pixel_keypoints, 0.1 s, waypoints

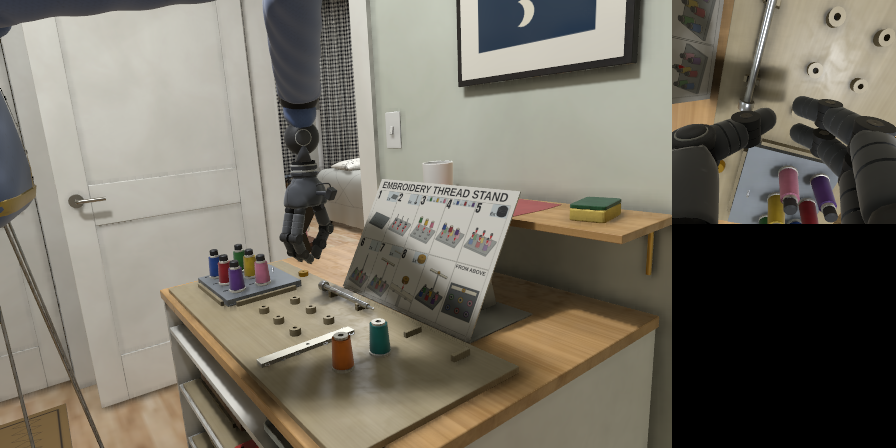R -60 67 1084, 6 98 19, -67 18 -72, 14, tips 0 -19 174, 15 17 176, -15 17 176. Camera 422, -8 -97 -21

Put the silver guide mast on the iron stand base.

R481471493493544498477551491t500493504i500506502m500508503
